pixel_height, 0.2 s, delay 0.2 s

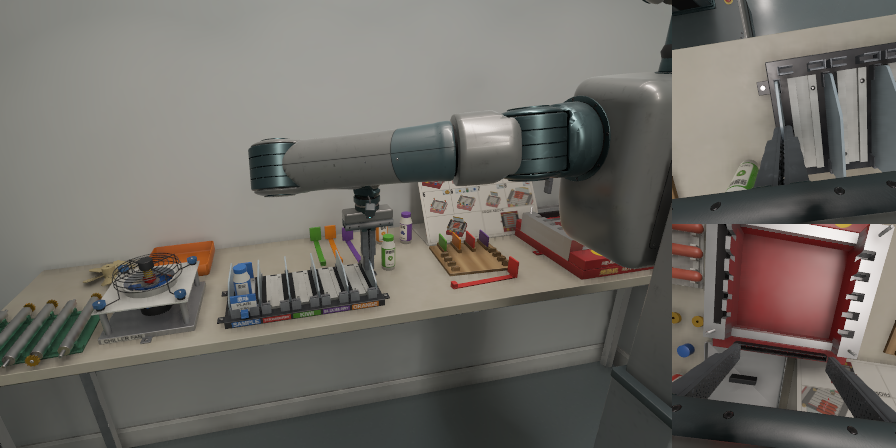R 740 432 1273, 0 100 0, -98 0 -18, 128. L 62 533 995, 0 100 0, -98 0 -18, 3. Base. Camera 601, -2 38 93, 100 6 0

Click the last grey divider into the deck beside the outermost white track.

R565186168500500500500 L368263067500500499513 B500500500
